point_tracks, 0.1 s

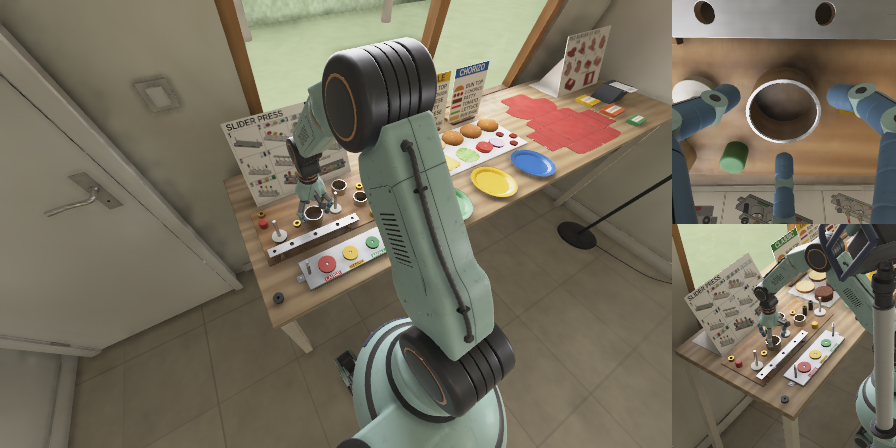R -80 -49 785, 1 58 81, -100 -2 3, 77, tips 0 -47 146, 40 23 146, -40 23 147. Base. Head -30 55. Camera 670, 0 -58 -82
0: (308.6, 184.2, 0.688)
1: (325.9, 209.2, 0.784)
2: (298.3, 208.6, 0.787)
3: (0.000, -0.047, 0.146)
4: (0.040, 0.023, 0.146)
5: (-0.040, 0.023, 0.147)
base: (0.000, 0.000, 0.000)
head: (-0.524, 0.955)

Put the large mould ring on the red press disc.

0: (309.1, 188.1, 0.701)
1: (326.1, 212.3, 0.797)
2: (298.9, 211.6, 0.800)
4: (0.041, 0.023, 0.146)
